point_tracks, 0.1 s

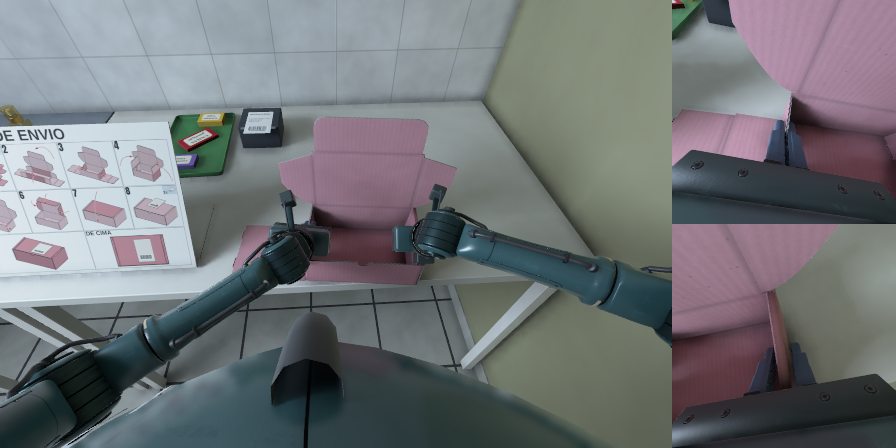R 167 41 680, 3 12 99, 100 1 -4, 22. L -57 6 687, 10 -24 96, 99 9 -8, 2. Base. Head -4 49. Camera 1397, 0 -65 -76
0: (425.5, 237.6, 0.561)
1: (402.0, 241.6, 0.681)
2: (421.2, 241.8, 0.680)
10: (297.0, 241.9, 0.571)
11: (313.9, 226.1, 0.686)
12: (304.1, 225.2, 0.688)
base: (0.000, 0.000, 0.000)
head: (-0.064, 0.860)

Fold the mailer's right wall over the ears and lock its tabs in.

0: (426.0, 237.8, 0.561)
1: (405.5, 241.6, 0.681)
2: (418.5, 241.7, 0.680)
10: (296.8, 245.4, 0.578)
11: (313.4, 230.1, 0.693)
12: (304.5, 229.3, 0.695)
head: (-0.064, 0.858)
